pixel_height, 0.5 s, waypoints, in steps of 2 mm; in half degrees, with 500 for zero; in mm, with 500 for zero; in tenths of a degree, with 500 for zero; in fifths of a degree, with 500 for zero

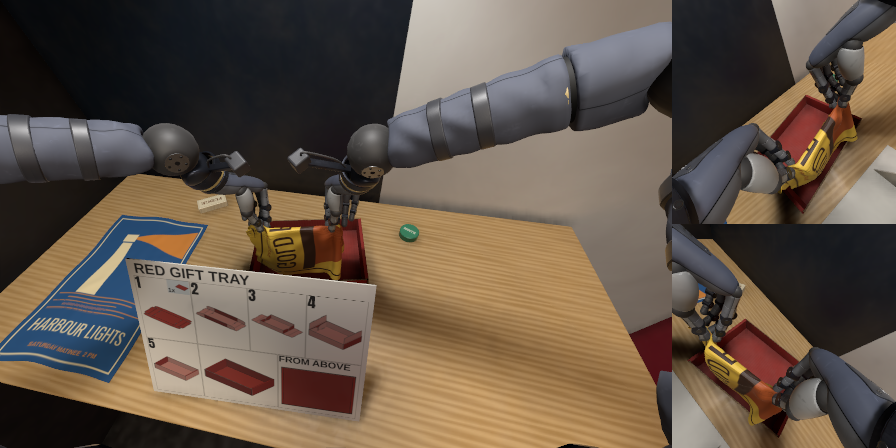R -8 423 373, -13 96 -25, -20 22 95, 0, tips 16 37 125, 22 51 126, 3 50 124, -13 47 122, -27 49 109. L -158 424 369, 13 95 -28, -40 -20 -89, 0, tips 17 -40 125, 23 -54 127, 5 -51 125, -13 -47 122, -28 -49 109. Base. Head 0 49. Camera 1441, 0 75 66, 100 0 0

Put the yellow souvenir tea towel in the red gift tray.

R335251474476500499500t504536482i497479490m502492496r500500500l500500500 L268253474477499499500t503465481i496522489m500510494r500500500l500500500 B500500500 E500501
